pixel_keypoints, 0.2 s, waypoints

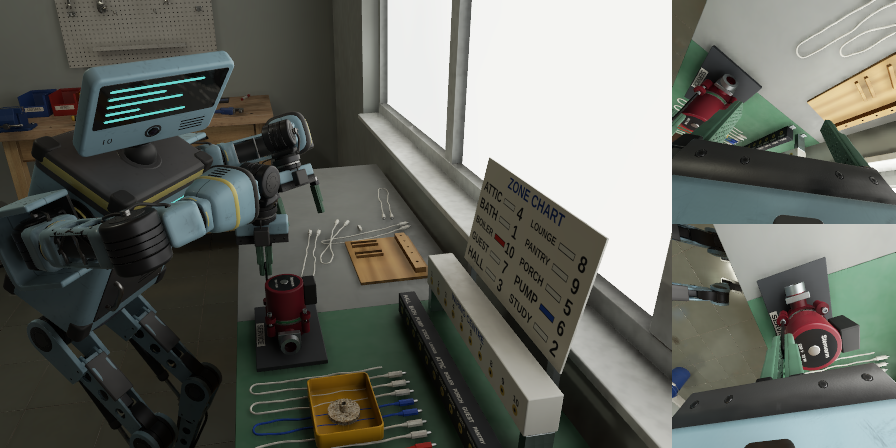R -156 100 1222, 3 92 40, 100 -6 7, 4. L -84 -23 1404, 28 95 14, 71 -30 63, 110. Base. Camera 737, -4 -92 -40

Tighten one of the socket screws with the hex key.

R424492500426564504432566497 L453418500 B500500500
